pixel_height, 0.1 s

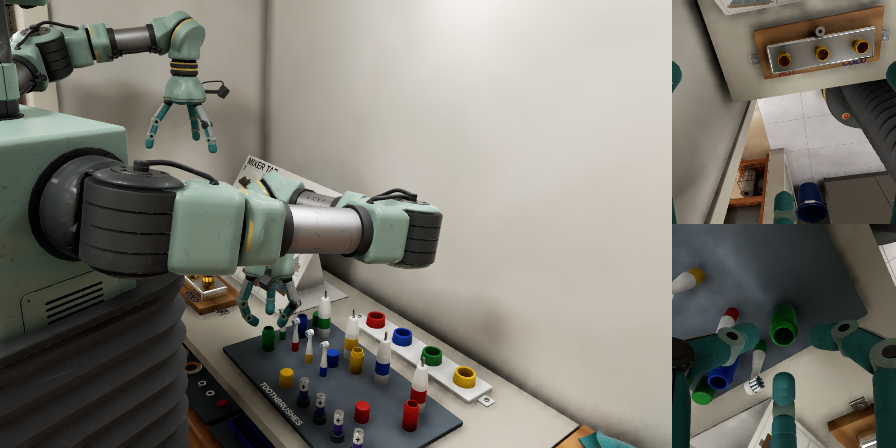R -94 510 880, 0 100 1, -88 0 47, 40, tips 0 -28 147, 24 14 146, -24 14 146. L -332 256 1213, 0 100 0, 85 0 -52, 142, tips 0 82 147, 71 -41 147, -71 -41 147. Base. Camera 593, 2 34 94, 100 -7 0

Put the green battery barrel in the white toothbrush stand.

R268316081500500500501t500500500i501500500m499501500 L185141337 B500500500
